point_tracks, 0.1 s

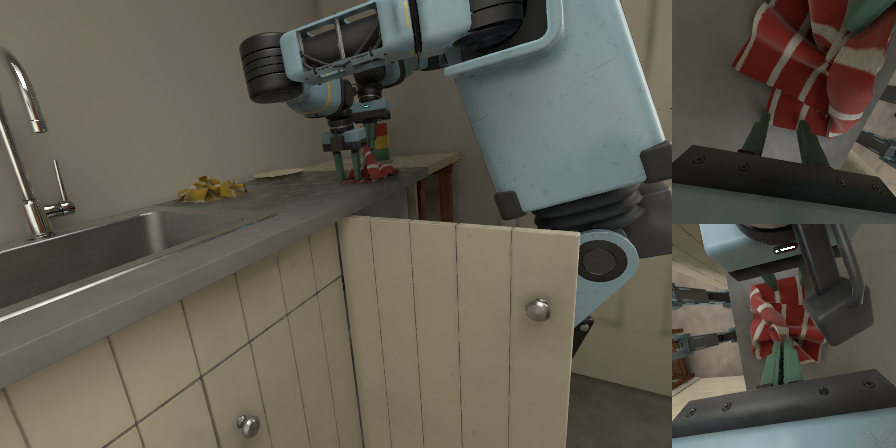R 99 -227 1014, 1 100 4, -88 -1 48, 3. L 38 -134 959, 17 91 37, 86 4 -50, 38. Base. Camera 1064, -12 -96 -26
0: (368.8, 102.6, 1.009)
1: (372.7, 144.2, 1.009)
2: (365.4, 145.0, 1.020)
10: (341.4, 129.9, 0.915)
11: (358.3, 173.8, 0.945)
12: (339.4, 174.5, 0.974)
base: (0.000, 0.000, 0.000)

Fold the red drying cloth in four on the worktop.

0: (368.7, 102.5, 1.009)
1: (373.0, 144.1, 1.009)
2: (365.1, 144.9, 1.020)
10: (341.7, 131.8, 0.918)
11: (358.6, 175.5, 0.947)
12: (339.8, 176.2, 0.976)
